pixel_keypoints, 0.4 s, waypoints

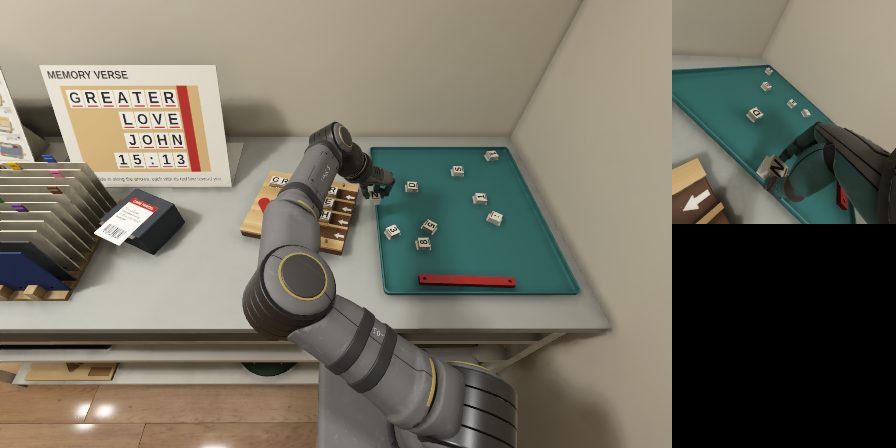R 94 -69 747, -1 49 87, 100 -4 3, 12, tips 13 21 104, 13 54 105, 6 37 53. Base. Head 0 53. Camera 633, 0 -61 -79

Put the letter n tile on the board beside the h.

R505429479503475485511477480t501513497i502487496m500500500 B500500500
